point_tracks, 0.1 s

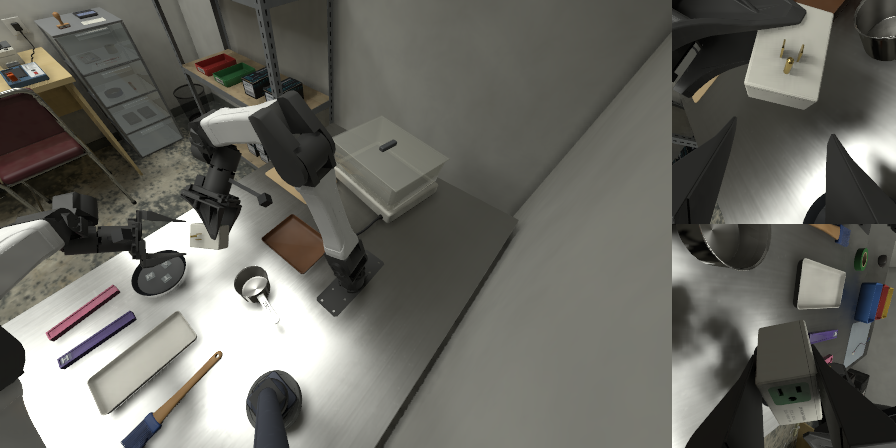R -270 23 618, -35 93 10, -17 4 -99, 43. L -367 33 623, 72 -2 69, -2 100 5, 75. Camera 637, 0 -60 -80
0: (235.4, 184.1, 0.606)
1: (227.3, 231.7, 0.649)
2: (211.2, 233.8, 0.587)
10: (113.2, 240.0, 0.540)
11: (179.6, 256.8, 0.625)
12: (179.3, 216.8, 0.620)

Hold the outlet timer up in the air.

0: (235.4, 184.1, 0.606)
1: (226.7, 231.7, 0.646)
2: (211.9, 233.7, 0.589)
10: (113.7, 239.3, 0.541)
11: (180.1, 256.0, 0.626)
12: (179.6, 216.0, 0.621)
